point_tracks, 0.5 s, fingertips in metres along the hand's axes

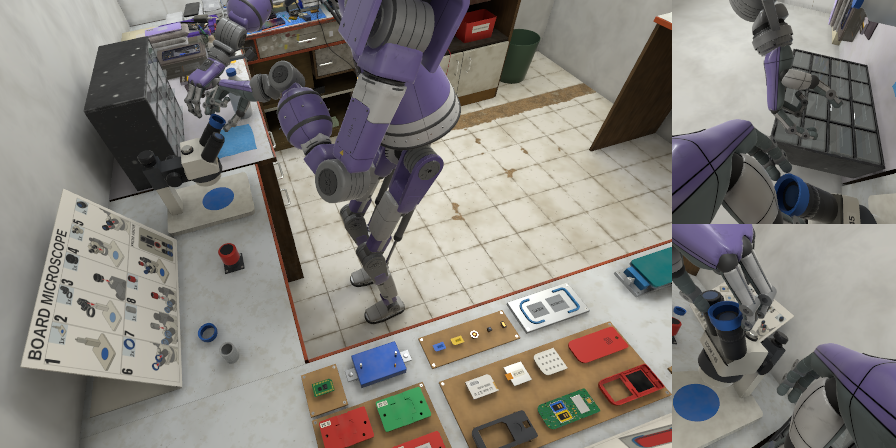R -374 -332 1116, -13 81 57, -61 39 -70, 53, tips 15 13 125, 24 80 126, 6 81 125, -10 40 66. L -307 -277 1004, -62 72 32, 71 68 -15, 49, tips 14 -14 125, 24 -78 126, 6 -78 125, -10 -42 59. Base. Camera 1584, -8 -64 -77
0: (204.0, 66.1, 1.048)
1: (216.9, 107.0, 1.141)
2: (195.9, 111.5, 1.090)
3 thumb: (0.015, 0.013, 0.125)
4 index: (0.024, 0.080, 0.126)
5 middle: (0.006, 0.081, 0.125)
6 ring: (-0.010, 0.040, 0.066)
10: (243.0, 79.0, 0.966)
11: (226.8, 125.8, 0.999)
12: (209.2, 108.8, 1.009)
13 thumb: (0.014, -0.014, 0.125)
14 index: (0.024, -0.078, 0.126)
15 middle: (0.006, -0.078, 0.125)
16 ring: (-0.010, -0.042, 0.059)
base: (0.000, 0.000, 0.000)

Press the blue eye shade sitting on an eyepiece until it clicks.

0: (203.9, 66.1, 1.048)
1: (216.9, 107.0, 1.141)
2: (195.8, 111.5, 1.090)
4 index: (0.024, 0.081, 0.126)
6 ring: (-0.010, 0.040, 0.065)
10: (238.6, 69.8, 0.933)
11: (230.2, 119.7, 0.987)
12: (211.5, 103.3, 0.999)
13 thumb: (0.015, -0.014, 0.125)
14 index: (0.024, -0.079, 0.126)
15 middle: (0.007, -0.080, 0.125)
16 ring: (-0.010, -0.040, 0.066)
